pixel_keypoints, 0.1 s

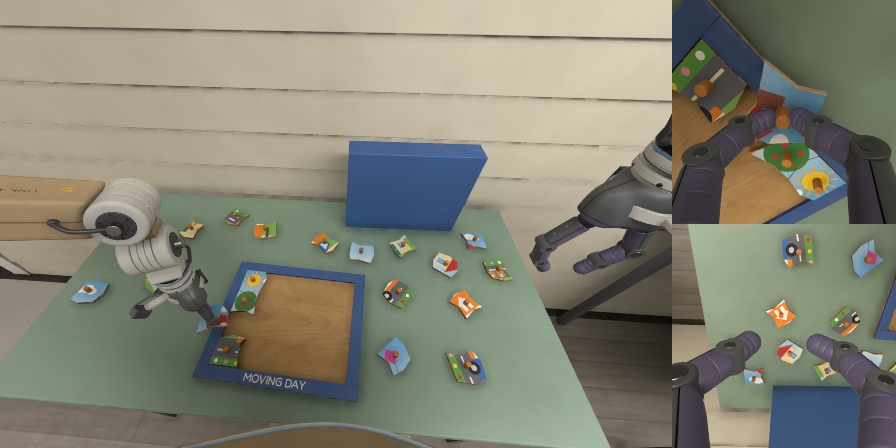R 313 55 360, 0 66 75, -100 -6 5, 33, tips 0 -25 146, 0 25 146. L -278 194 575, 0 66 75, -69 -54 48, 8, tips 0 12 146, 0 -12 147. Base. Head 5 48. Camera 632, 0 -66 -75

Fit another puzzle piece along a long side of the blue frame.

R802463499747561499704557500t500500500i500501500 L349592500371626497375635503t500495498i500508497 B501498479
